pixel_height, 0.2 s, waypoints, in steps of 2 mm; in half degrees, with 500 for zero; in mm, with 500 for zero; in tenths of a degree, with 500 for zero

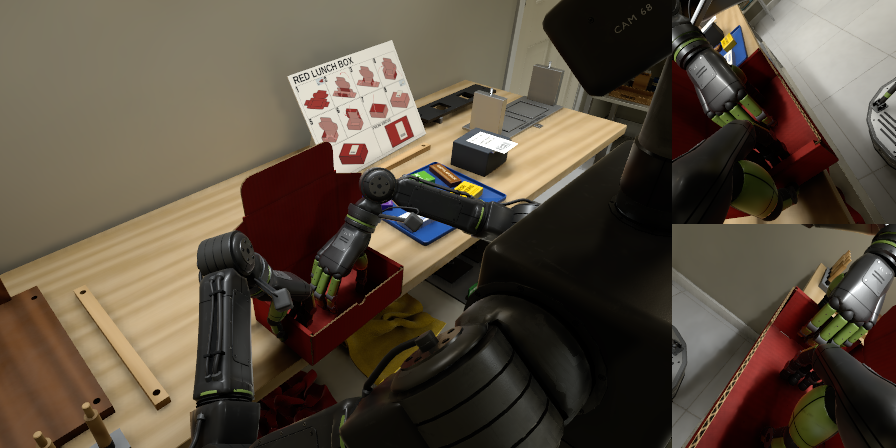R 2 664 695, 0 100 -2, -71 -1 -71, 60, tips 15 9 125, 21 84 126, 4 85 126, -13 84 122, -28 87 109. L -95 644 593, -7 100 -7, -71 -10 -70, 25, tips 16 -32 123, 21 -71 125, 4 -72 125, -13 -73 121, -28 -68 109. Base. Camera 1482, -1 58 82, 100 3 0

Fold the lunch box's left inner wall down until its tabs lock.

R346299404499500499501t500499499i501500500m499500500r500500500 L289333415500500500497t500500500i500504499m500502500r500500500l500500500 B500500500
